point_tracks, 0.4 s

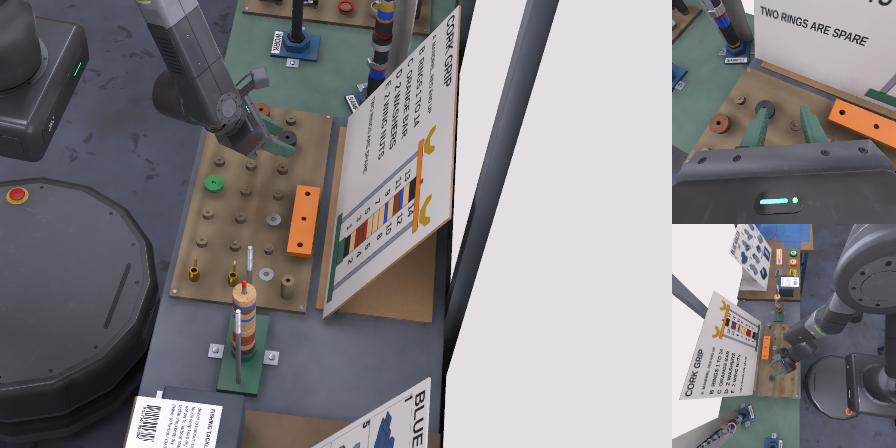R -91 -138 1792, 59 23 77, 41 74 -54, 42. Base. Camera 1402, 7 -61 -79
0: (230.4, 116.0, 1.700)
1: (272.3, 125.7, 1.809)
2: (286.6, 151.9, 1.776)
base: (0.000, 0.000, 0.000)

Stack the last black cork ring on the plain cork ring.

0: (238.6, 104.3, 1.733)
1: (278.1, 112.9, 1.843)
2: (293.5, 138.2, 1.811)
